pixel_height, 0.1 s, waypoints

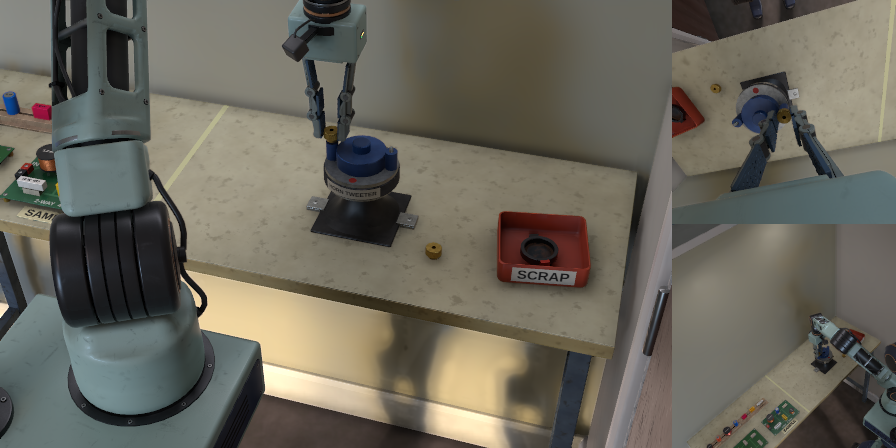R -26 781 1153, 0 100 0, -96 0 27, 23. Base. Camera 944, -2 64 76, 100 2 0

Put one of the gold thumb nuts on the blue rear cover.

R330123163500495501510 B500500500
